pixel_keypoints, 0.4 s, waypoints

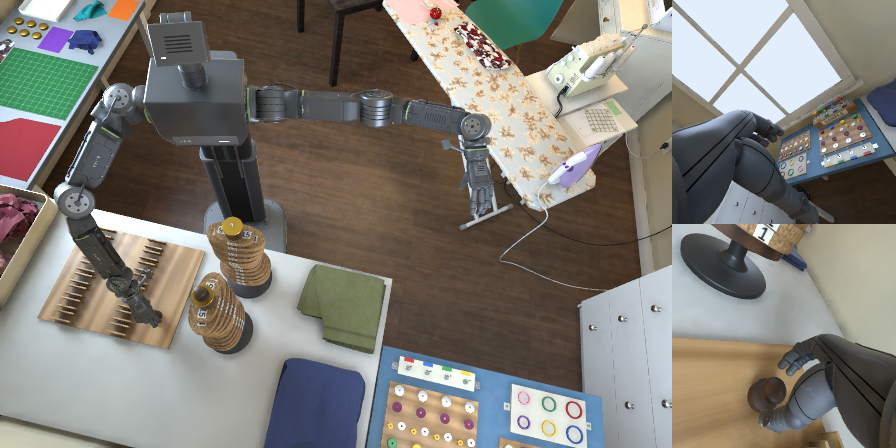R -643 319 1476, -8 41 91, 55 78 -31, 50, tips 12 8 105, 20 70 105, 5 71 105, -9 34 55, -18 32 50. L 373 -70 1181, -3 67 74, -17 -73 66, 81, tips 13 10 103, 18 -89 104, 3 -90 105, -11 -90 102, -24 -88 86. Base. Camera 1569, 8 -42 -90

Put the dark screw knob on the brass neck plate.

R310623517315622517325650515t499500500i500500500m500500500r500500500l500500500 L642413500 B500500500
